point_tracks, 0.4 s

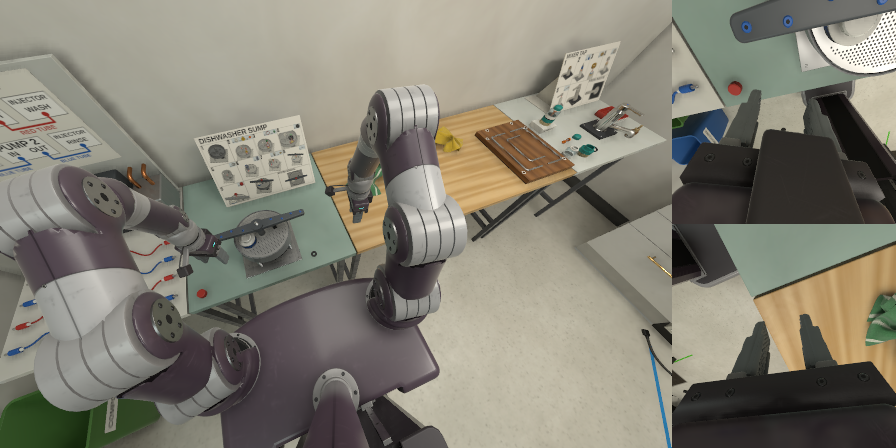R 68 -34 797, 0 51 86, -19 -84 50, 37. L -381 109 708, 1 51 86, 100 4 -4, 53. Base. Camera 1691, 0 -50 -86
0: (357.1, 192.3, 0.694)
1: (356.1, 220.3, 0.782)
2: (352.3, 207.0, 0.811)
10: (193.1, 240.7, 0.604)
11: (225.6, 257.9, 0.706)
12: (203.0, 256.8, 0.709)
base: (0.000, 0.000, 0.000)

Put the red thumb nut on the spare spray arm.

0: (357.1, 192.3, 0.694)
1: (356.1, 220.3, 0.783)
2: (352.3, 207.0, 0.811)
10: (167.3, 262.1, 0.611)
11: (203.3, 270.0, 0.723)
12: (179.8, 281.5, 0.705)
